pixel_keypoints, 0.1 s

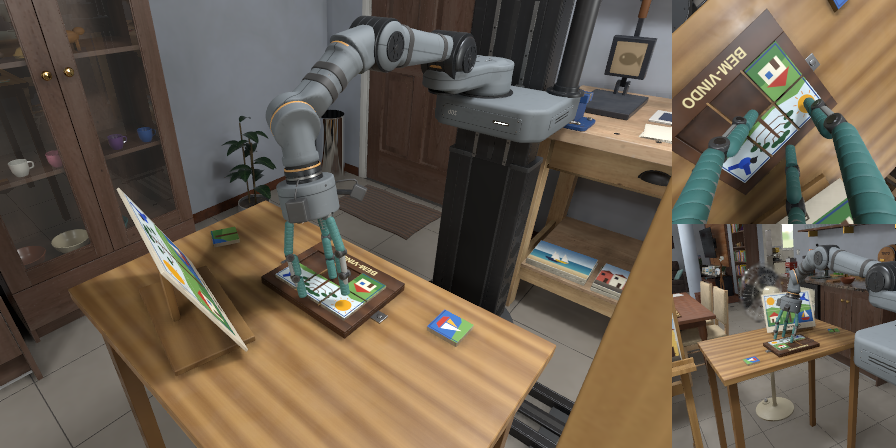R -18 109 810, 18 93 31, 71 10 -69, 77. Base. Camera 555, -1 -85 -52

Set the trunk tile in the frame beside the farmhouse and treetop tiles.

R475485497469570501506586491 B500500500
